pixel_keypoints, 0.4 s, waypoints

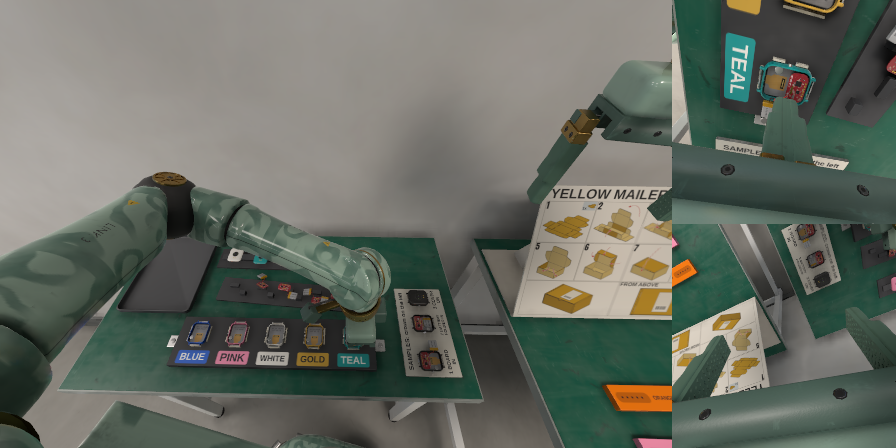R 282 -27 276, 0 68 74, -98 -16 15, 110. L 50 217 530, 9 67 74, 2 -74 67, 0. Base. Camera 584, 0 -68 -74

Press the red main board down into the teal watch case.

R873275500 L519613515516645512517659512 B500500500
